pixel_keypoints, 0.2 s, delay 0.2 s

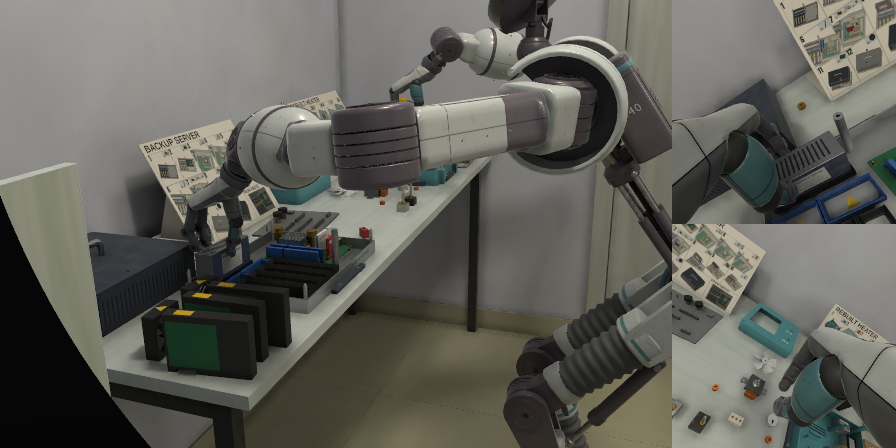R 212 -308 2074, 4 96 29, -92 -8 39, 2, tips 21 42 153, 24 74 155, 9 54 93. L -249 48 1455, 5 95 30, 93 7 -36, 36, tips 21 -29 153, 31 -85 155, 6 -86 154. Base. Camera 1325, -4 -96 -29

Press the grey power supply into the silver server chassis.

R568286500571346501567346499t500500500i500500500m500500500 L377459503391542505375539501t505465488i499524493m500511497 B500500500
